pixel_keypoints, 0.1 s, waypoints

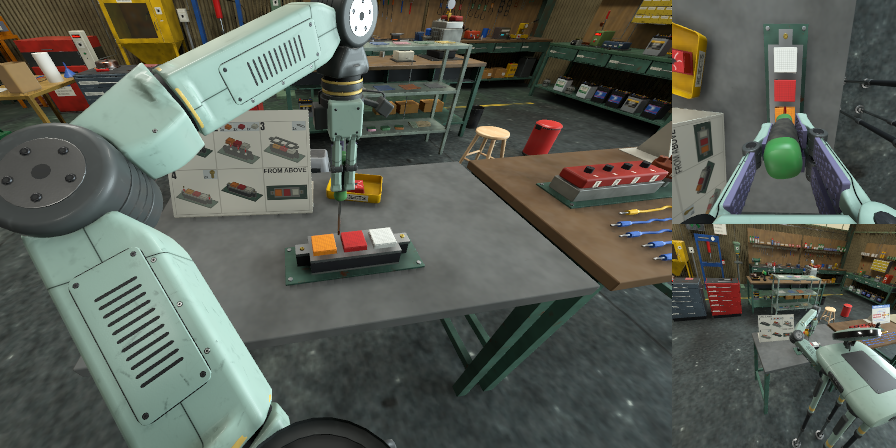R 9 -93 506, 0 75 66, 17 65 -74, 28. Base. Head -7 40. Camera 495, 0 -77 -64

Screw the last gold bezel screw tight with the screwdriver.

R521332509510419498524432520 B500500500
